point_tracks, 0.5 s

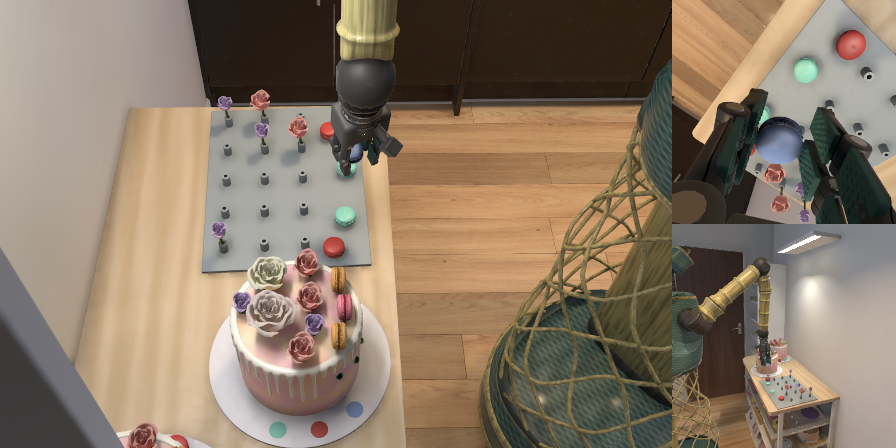R 33 -120 1294, -4 38 92, -91 37 -19, 39. Camera 1169, 0 -60 -80
0: (359.4, 116.5, 1.183)
1: (370.4, 146.4, 1.299)
2: (338.9, 158.6, 1.288)

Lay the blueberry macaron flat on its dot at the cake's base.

0: (411.3, 175.4, 1.142)
1: (417.9, 196.2, 1.260)
2: (387.7, 212.6, 1.249)
